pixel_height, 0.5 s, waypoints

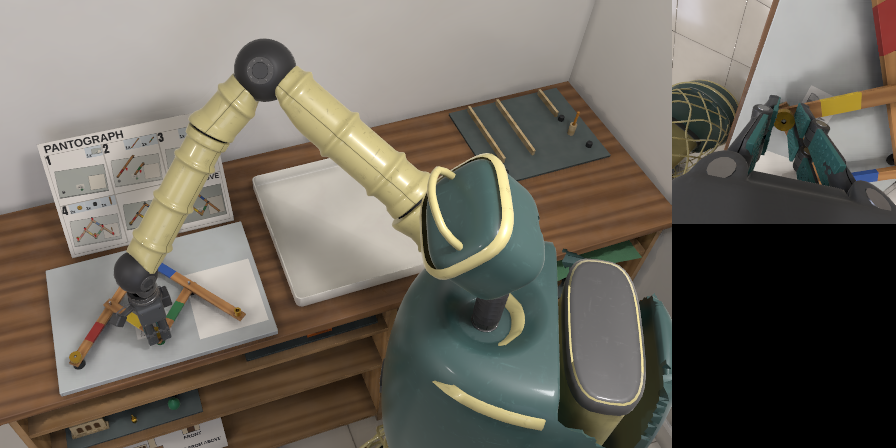R -392 1431 843, 0 100 0, -46 -1 89, 22. Base. Camera 1497, 1 78 63, 100 -1 0

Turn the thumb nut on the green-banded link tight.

R156329066499624501491 B500500500
